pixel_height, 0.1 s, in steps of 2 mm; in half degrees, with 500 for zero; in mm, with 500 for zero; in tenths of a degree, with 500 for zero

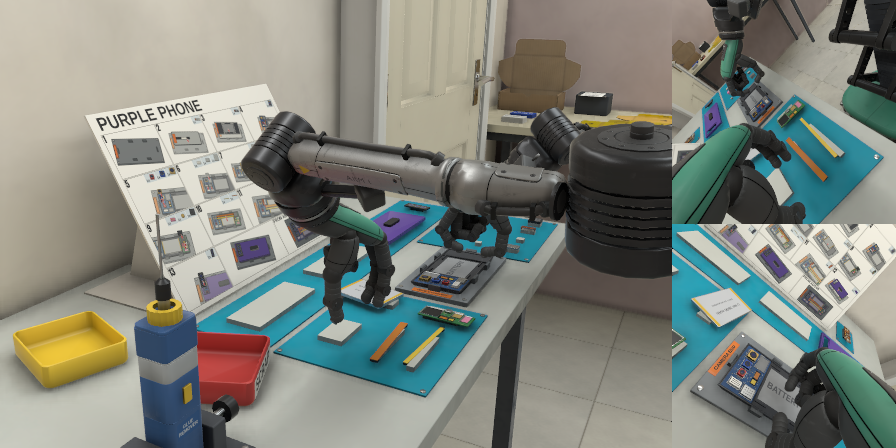R 210 371 970, 0 100 1, -87 -1 48, 15, tips 17 26 107, 17 68 108, 6 43 74, -10 40 66, -21 39 60. L 26 338 728, 0 100 0, -66 0 -75, 49, tips 15 -15 124, 23 -79 125, 6 -79 125, -10 -40 66, -22 -39 60. Base. Camera 1263, 0 31 95, 100 -1 0

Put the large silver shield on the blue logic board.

R486245447499500500501t500500500i500500500m500500499r500500500l500500500 L355302462500500500501t500500500i500499500m500500500r500500500l501500500 B500500500
